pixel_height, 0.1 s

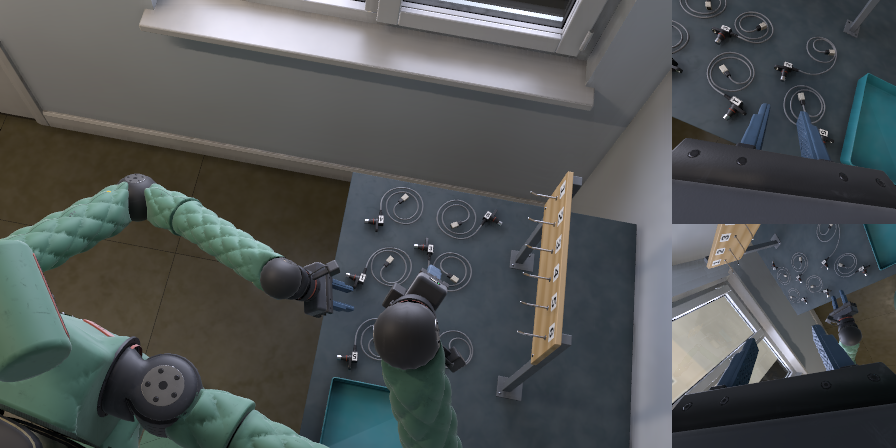R 169 1128 366, 22 81 55, -49 58 -66, 70. L 80 1658 522, 71 71 2, 4 -2 -100, 36. Camera 1791, 3 92 39, 100 -3 0

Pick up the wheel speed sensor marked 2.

R418287681503502505500 L353299122499500498500
